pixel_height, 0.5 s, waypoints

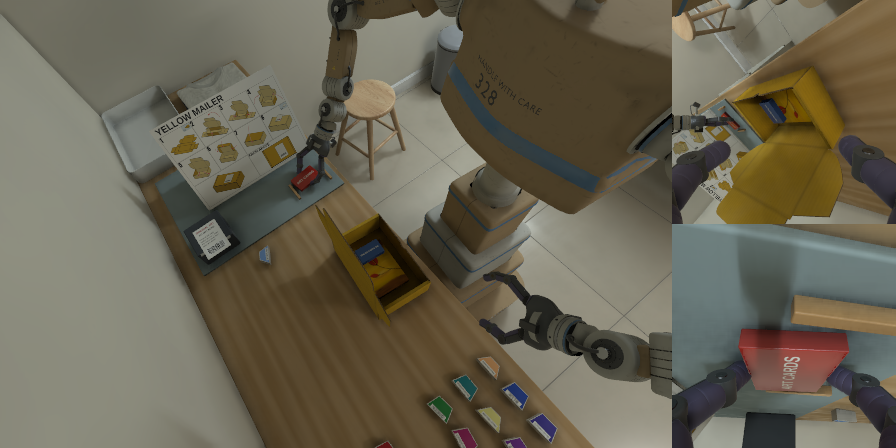R -211 927 697, -49 74 -46, 69 0 -72, 53, tips 0 -31 146, 0 38 146. L 232 719 189, -46 70 54, -10 57 -82, 80, tips 0 49 147, 0 -48 147. Base. Camera 950, -10 88 47, 99 11 0

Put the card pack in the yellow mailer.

R303168057500500500484t500517495i500477495 L487300231500500500501t500500500i500500500 B500500500
